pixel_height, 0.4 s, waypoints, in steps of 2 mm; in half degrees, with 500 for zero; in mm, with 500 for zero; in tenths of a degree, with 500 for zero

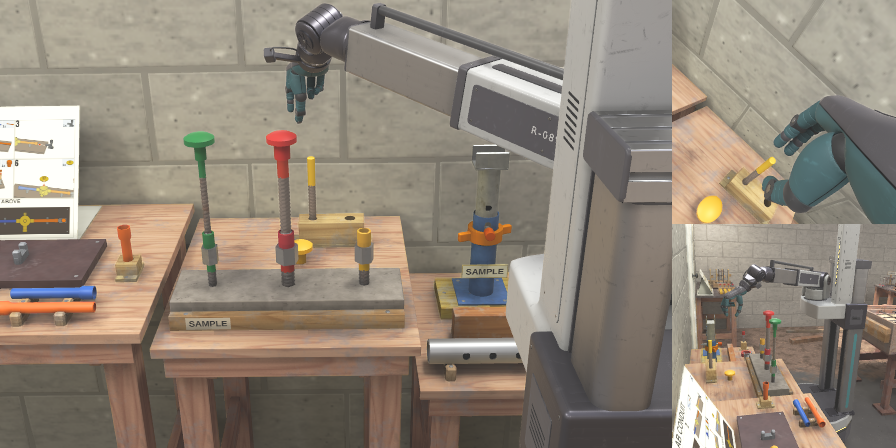R -85 462 1501, -9 99 10, -19 -12 97, 34, tips 15 22 122, 24 71 123, 6 71 123, -9 31 78, -18 33 70. Base. Camera 1566, -1 43 90, 100 2 0

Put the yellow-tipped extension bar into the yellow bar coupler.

R308137505490446487498t500502499i500499500m500500500r500500499l500500500 B500500500
